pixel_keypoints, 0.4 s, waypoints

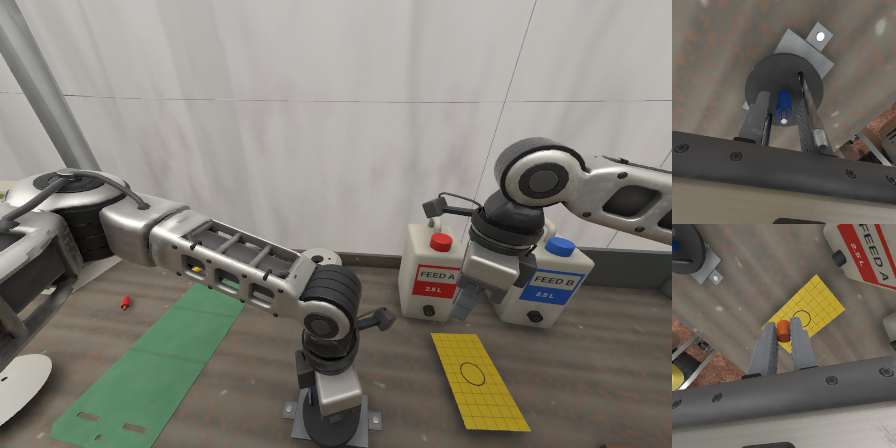R 190 123 340, -7 85 52, 55 -40 73, 15. L -7 265 343, 0 88 48, 25 47 -85, 32. Base. Camera 458, 0 -88 -48

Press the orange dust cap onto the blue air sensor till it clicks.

R645529487612631505615619473 L493638393499751413491699412 B500500500
